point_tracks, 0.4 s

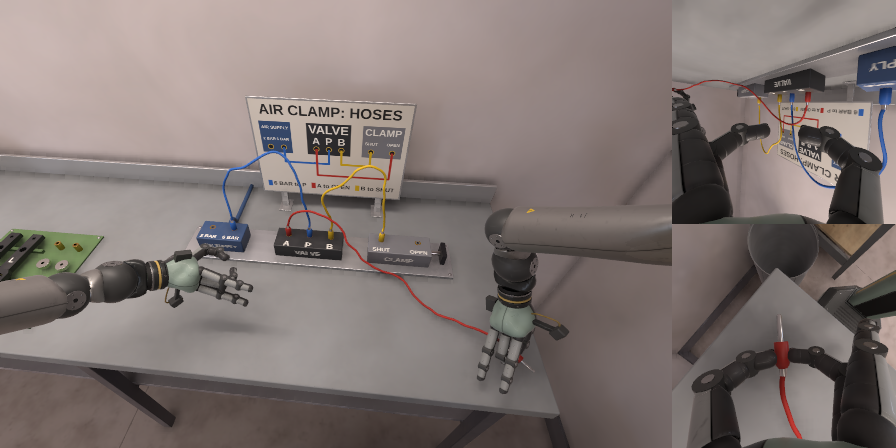R 381 285 700, 19 92 34, -79 35 -50, 9, tips 0 -16 128, 23 86 142, 0 11 131, -23 88 140. L -243 93 769, 74 -6 67, -57 -59 57, 29, tips 0 24 129, 23 -101 131, 0 -22 130, -23 -102 129. Base. Camera 742, 0 -70 -71
0: (513.4, 309.9, 0.659)
1: (517.1, 352.8, 0.707)
2: (510.0, 360.5, 0.693)
3: (0.000, -0.016, 0.128)
4: (0.023, 0.086, 0.142)
5: (0.000, 0.011, 0.131)
6: (-0.023, 0.088, 0.140)
10: (176.9, 270.9, 0.688)
11: (227.3, 255.8, 0.783)
12: (235.5, 269.6, 0.755)
13: (0.000, 0.024, 0.129)
14: (0.023, -0.101, 0.131)
15: (0.000, -0.022, 0.130)
16: (-0.023, -0.102, 0.129)
base: (0.000, 0.000, 0.000)

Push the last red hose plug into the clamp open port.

0: (528.8, 282.8, 0.610)
1: (513.5, 322.9, 0.682)
2: (508.7, 328.0, 0.671)
3: (0.000, -0.005, 0.122)
4: (0.023, 0.087, 0.141)
5: (0.000, -0.009, 0.118)
6: (-0.023, 0.086, 0.142)
10: (176.8, 271.2, 0.687)
11: (227.3, 256.0, 0.781)
12: (235.4, 269.8, 0.754)
14: (0.023, -0.102, 0.129)
15: (0.000, -0.022, 0.131)
16: (-0.023, -0.102, 0.130)
